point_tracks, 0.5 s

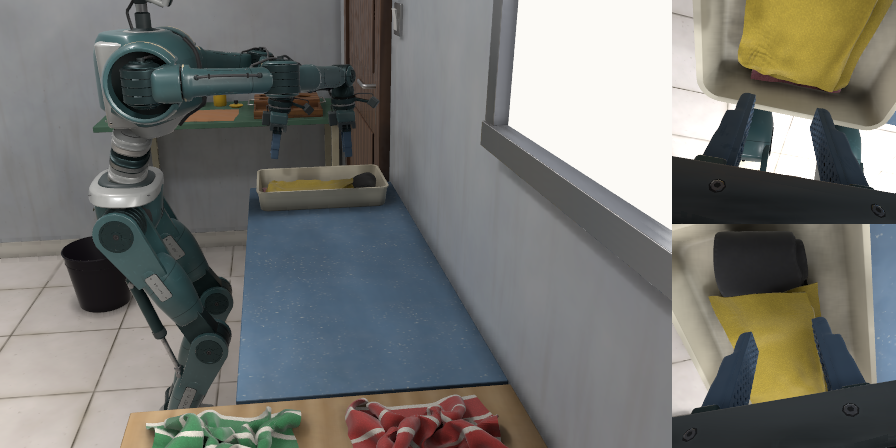R 32 -210 1856, 8 92 37, 10 37 -93, 45. L -177 -207 1878, -14 93 34, 10 36 -93, 46. Base. Camera 1428, -2 -93 -37
0: (343.0, 107.2, 1.811)
1: (345.1, 146.0, 1.886)
2: (347.6, 152.0, 1.826)
10: (278.4, 109.9, 1.837)
11: (273.8, 154.1, 1.847)
12: (273.4, 148.2, 1.909)
base: (0.000, 0.000, 0.000)

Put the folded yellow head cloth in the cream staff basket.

0: (346.6, 99.8, 1.820)
1: (344.2, 136.4, 1.923)
2: (349.3, 147.5, 1.805)
10: (284.5, 106.7, 1.812)
11: (275.9, 153.7, 1.791)
12: (275.1, 142.4, 1.911)
